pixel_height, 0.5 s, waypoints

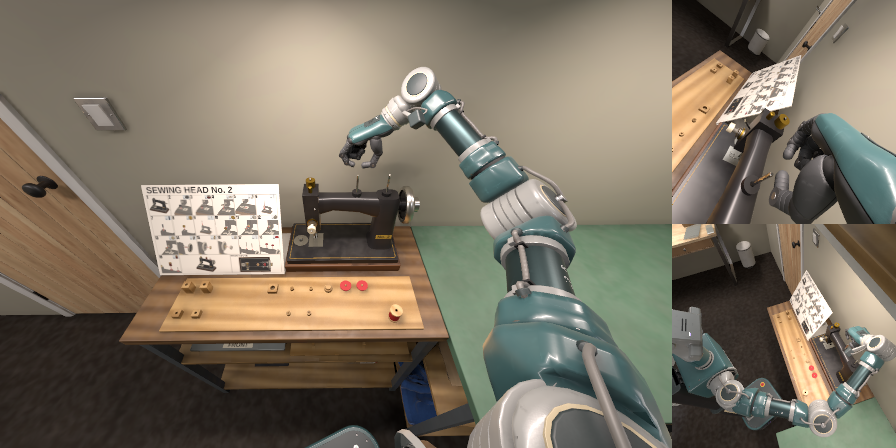R 58 311 541, -11 99 2, -99 -11 8, 6, tips 17 32 106, 18 62 108, 6 44 74, -10 40 66, -21 39 59. Base. Head -21 44. Camera 653, 0 69 72, 100 0 0

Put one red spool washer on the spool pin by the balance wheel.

R356167342500500500586t500459518i504542517m499555551r500500500l500500500 B500500500
